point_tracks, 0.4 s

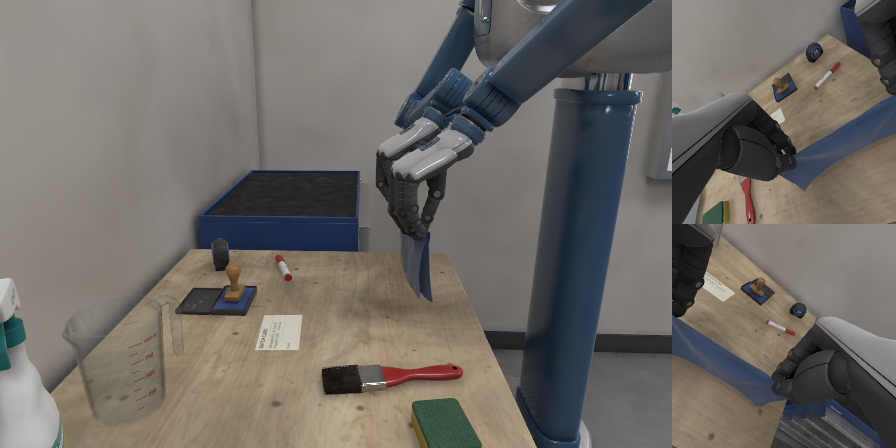R 155 -56 1144, 3 96 29, -100 3 -1, 0, tips 21 57 177, 30 73 179, 6 72 177, -18 70 173, -40 73 155. L 159 7 942, 2 95 30, 100 -3 2, 0, tips 22 -58 178, 30 -77 179, 6 -72 178, -18 -70 173, -39 -73 155. Camera 462, 0 -95 -30
0: (401.1, 148.9, 1.108)
1: (404.6, 199.4, 1.144)
2: (396.2, 199.7, 1.143)
3: (0.021, 0.057, 0.177)
4: (0.030, 0.073, 0.179)
5: (0.006, 0.072, 0.177)
6: (-0.018, 0.070, 0.173)
7: (-0.040, 0.073, 0.155)
10: (418.2, 165.7, 0.907)
11: (421.4, 226.3, 0.943)
12: (411.2, 226.6, 0.942)
13: (0.022, -0.058, 0.178)
14: (0.030, -0.077, 0.179)
15: (0.006, -0.072, 0.178)
16: (-0.018, -0.070, 0.173)
17: (-0.039, -0.073, 0.155)

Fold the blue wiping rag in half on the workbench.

0: (388.2, 168.2, 1.121)
1: (392.0, 217.5, 1.156)
2: (383.7, 217.8, 1.156)
3: (0.023, 0.079, 0.170)
4: (0.029, 0.060, 0.174)
5: (0.006, 0.068, 0.176)
7: (-0.039, 0.074, 0.155)
10: (402.6, 189.1, 0.918)
11: (406.2, 248.1, 0.954)
12: (396.2, 248.4, 0.953)
13: (0.023, -0.079, 0.170)
14: (0.029, -0.064, 0.174)
15: (0.006, -0.068, 0.175)
